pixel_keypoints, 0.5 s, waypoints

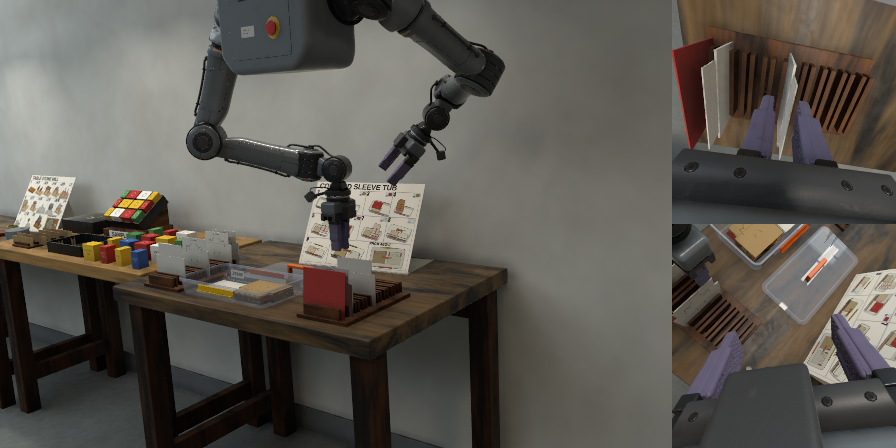R 150 -147 2060, -61 73 29, -17 -48 86, 94. L 11 58 1953, 4 98 17, 63 -16 76, 22. Base. Camera 1398, -6 -98 -19

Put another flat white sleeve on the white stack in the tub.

R578374500 L515465494521529492512532492 B500500500
